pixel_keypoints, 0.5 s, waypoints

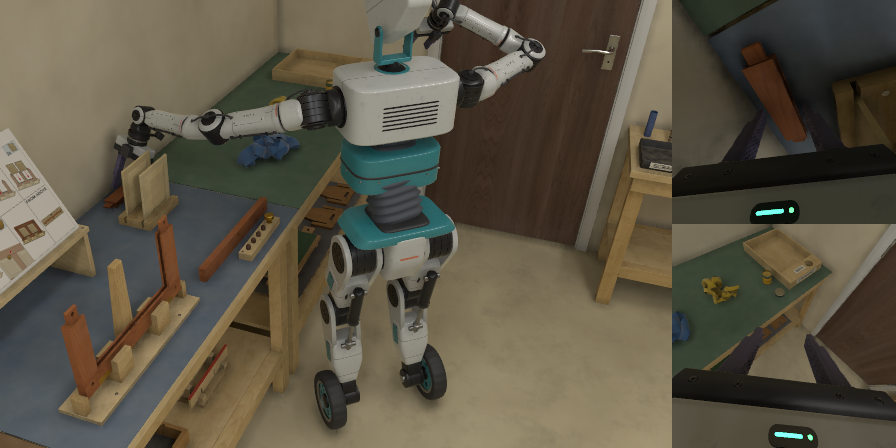R 282 -626 2392, -27 22 94, 93 -18 32, 72. L -694 -114 2222, -36 88 33, 82 46 -34, 64. Base. Camera 1194, 2 -83 -56

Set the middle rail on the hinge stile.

R592209500 L298398500292452503283443497 B500500500
